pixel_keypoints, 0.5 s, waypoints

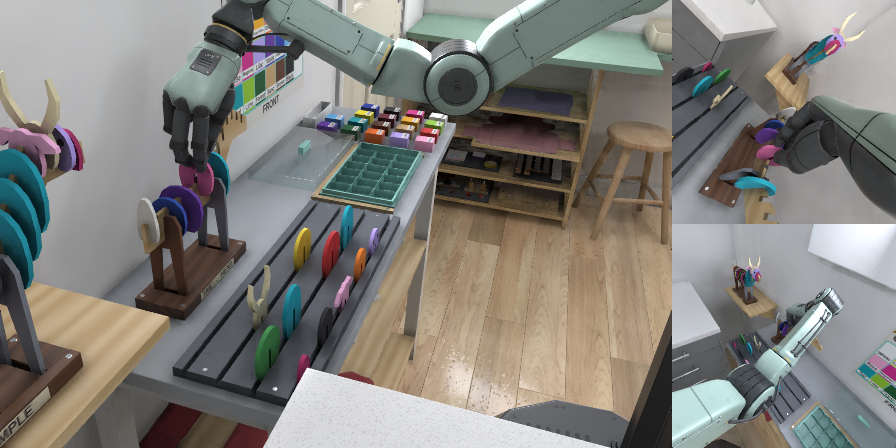R -210 -102 952, -23 83 50, -34 41 -84, 1, tips 20 45 149, 31 65 150, 9 66 150, -13 51 67. Base. Camera 580, 3 -87 -50

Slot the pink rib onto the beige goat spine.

R374312514367417511361422515t502511497i499495498m499495498r500499501 B500500500
